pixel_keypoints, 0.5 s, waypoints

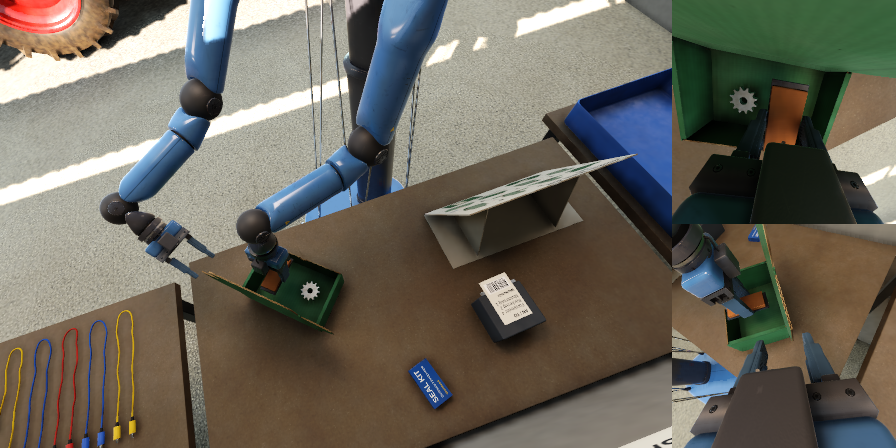R -345 102 811, 70 62 35, -53 78 -32, 52. L -163 131 859, 5 56 83, -90 -33 28, 47. Base. Camera 1717, -11 -44 -89

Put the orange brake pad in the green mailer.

R324516500 L437553579438575568454587572 B500500500
